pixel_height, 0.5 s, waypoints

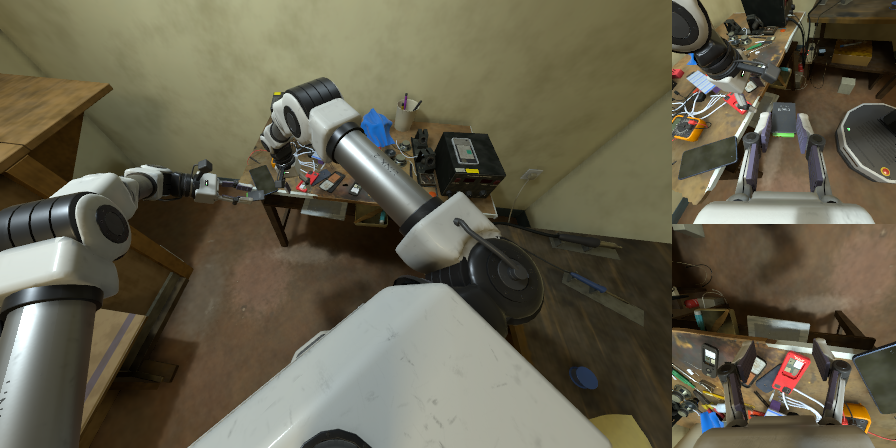R -140 652 569, 20 98 -6, -97 21 8, 72. L -270 529 444, 83 51 24, 18 16 -97, 33. Camera 739, 0 84 54, 100 0 0

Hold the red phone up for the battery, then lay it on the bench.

R299179065548538510500 L247182229471475499468
